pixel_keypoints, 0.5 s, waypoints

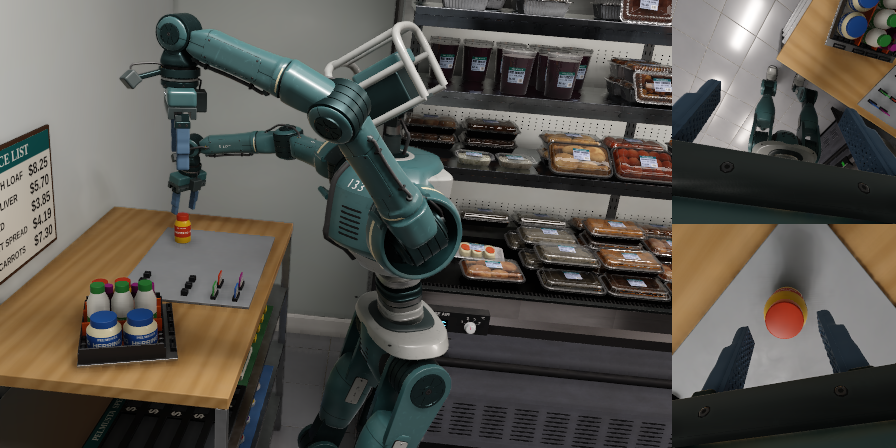R -471 -51 2129, -23 87 44, 59 -24 77, 60. L -277 -125 1225, -8 93 35, -28 -36 89, 110. Base. Camera 850, 7 -93 -35

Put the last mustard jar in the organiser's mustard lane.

R352435505341488510353483500 L344293500 B500500500
